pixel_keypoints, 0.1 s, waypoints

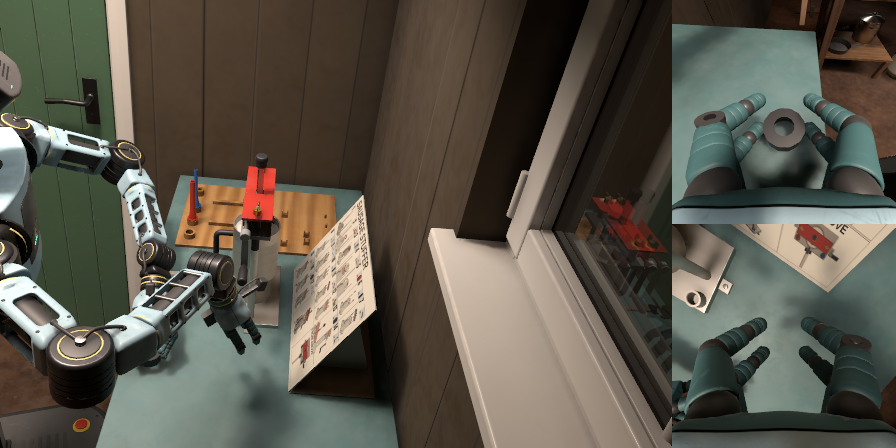R -197 236 1311, 16 68 71, 56 54 -63, 34, tips 19 -25 131, 19 25 131, -19 25 131, -19 -25 131. L -405 274 1353, 5 90 -44, -98 -3 -18, 38, tips 19 28 131, 19 -27 131, -19 -30 131, -19 31 131. Base. Camera 1870, 13 -81 -57

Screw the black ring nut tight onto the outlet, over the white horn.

R389617499399652501412680498r500499500 L318601494298680494329679495t500500500i500499500m500506499r500496500 B500500500
